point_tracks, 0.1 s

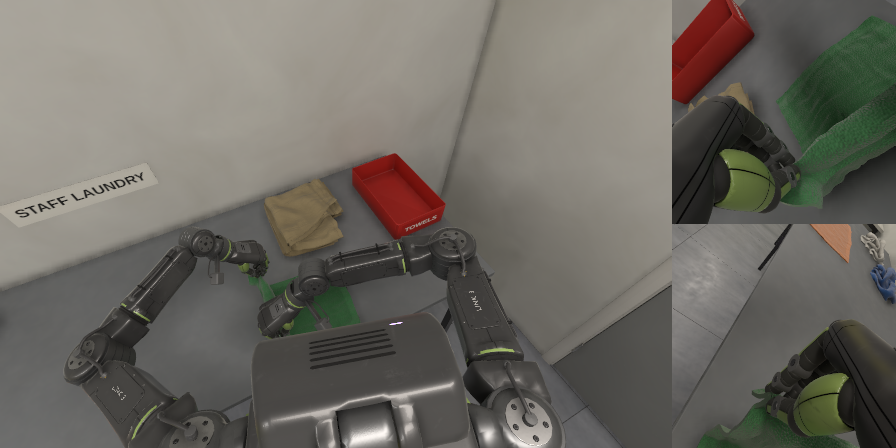R -140 280 830, -1 63 77, -92 30 -26, 0, tips 15 40 125, 22 52 126, 3 50 126, -13 47 122, -27 48 109. L -226 143 948, -1 63 78, -91 31 -26, 0, tips 18 -46 122, 16 -60 127, 3 -51 124, -13 -48 122, -27 -50 109. Base. Camera 973, -4 -64 -77
0: (272.7, 314.6, 0.737)
1: (282.8, 333.2, 0.833)
2: (275.2, 336.3, 0.827)
3: (0.015, 0.040, 0.125)
4: (0.022, 0.052, 0.126)
5: (0.003, 0.050, 0.126)
6: (-0.013, 0.047, 0.122)
7: (-0.027, 0.048, 0.109)
10: (248.0, 249.0, 0.855)
11: (252.8, 274.1, 0.945)
12: (259.6, 271.7, 0.950)
13: (0.018, -0.046, 0.122)
14: (0.016, -0.060, 0.127)
15: (0.003, -0.051, 0.124)
16: (-0.013, -0.048, 0.122)
17: (-0.027, -0.050, 0.109)
base: (0.000, 0.000, 0.000)

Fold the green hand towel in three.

0: (267.6, 321.8, 0.752)
1: (276.5, 340.3, 0.846)
2: (268.8, 343.3, 0.840)
3: (0.020, 0.073, 0.107)
4: (0.019, 0.030, 0.116)
5: (0.005, 0.040, 0.121)
10: (243.8, 256.3, 0.869)
11: (247.4, 281.1, 0.958)
12: (254.2, 278.7, 0.964)
13: (0.019, -0.070, 0.109)
14: (0.019, -0.037, 0.117)
15: (0.004, -0.045, 0.120)
